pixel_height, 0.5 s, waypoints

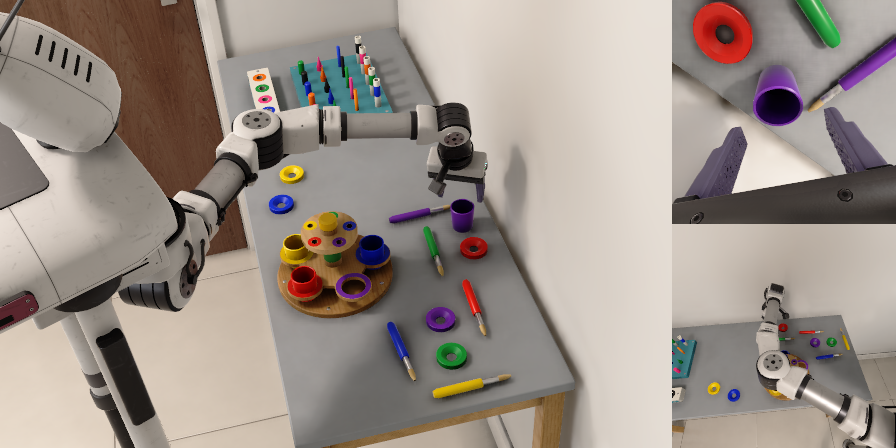R 139 1241 1443, 9 97 24, -95 1 31, 72. Base. Camera 1334, -6 67 74, 100 10 0

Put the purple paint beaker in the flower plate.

R462208052 B500500500
